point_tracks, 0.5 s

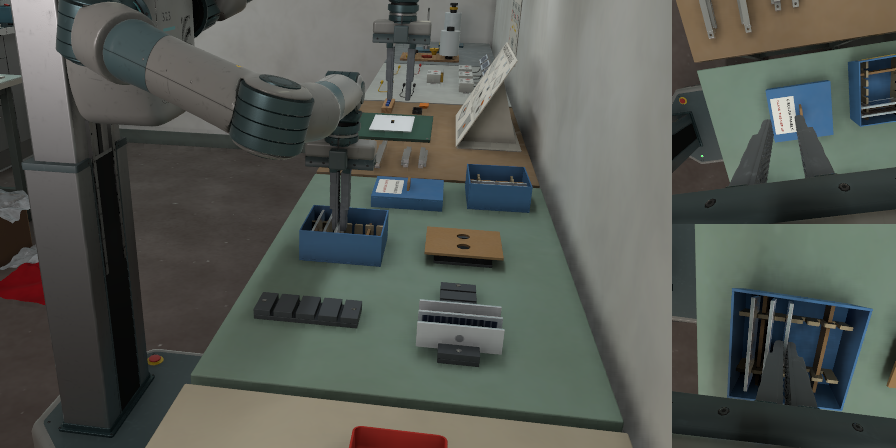R 7 -2 1342, -2 93 37, 99 8 -15, 4. L 147 -303 1600, -2 93 37, 99 7 -14, 30. Base. Camera 557, 2 -93 -38
0: (339.9, 163.3, 1.297)
1: (332.8, 221.6, 1.343)
2: (344.7, 222.5, 1.340)
10: (400.7, 40.7, 1.556)
11: (408.7, 93.9, 1.597)
12: (387.2, 92.9, 1.604)
base: (0.000, 0.000, 0.000)

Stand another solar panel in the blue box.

0: (339.7, 164.3, 1.299)
1: (328.9, 222.2, 1.346)
2: (348.3, 223.7, 1.341)
